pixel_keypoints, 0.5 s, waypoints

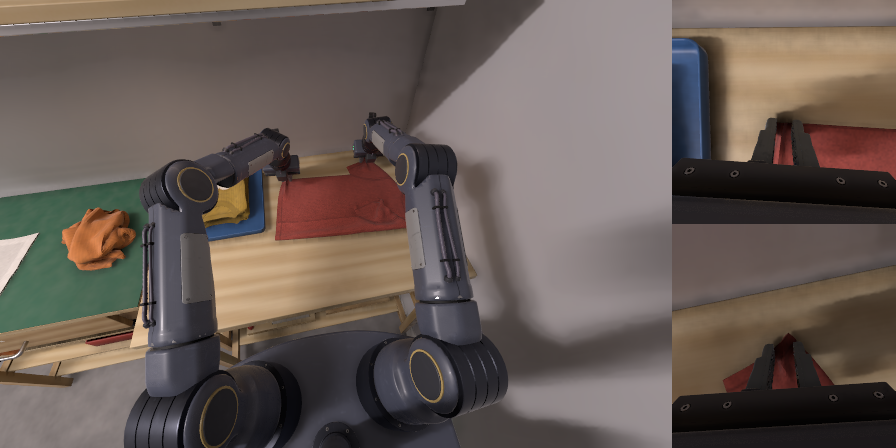R 111 -246 954, -5 13 99, 100 -7 5, 21. L -176 -163 895, -4 23 97, 100 -8 6, 17. Base. Head -9 54. Camera 1452, 0 -58 -81

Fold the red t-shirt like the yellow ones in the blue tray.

R534382503526403503533402502 L447408503456431502449432503 B500500500 E499499
